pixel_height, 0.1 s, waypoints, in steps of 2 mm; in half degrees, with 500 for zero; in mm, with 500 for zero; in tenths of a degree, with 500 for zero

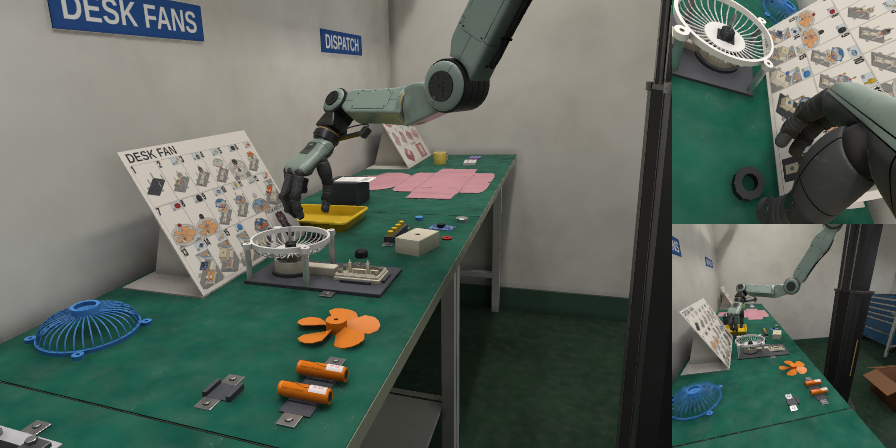R -75 276 1219, 0 100 0, -79 0 -62, 60, tips 20 17 149, 31 95 150, 8 96 149, -13 48 80. Base. Camera 1156, -1 25 97, 100 6 0

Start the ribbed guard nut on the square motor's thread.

R311224420500500500501t500499500i500501501m500499500r500500499
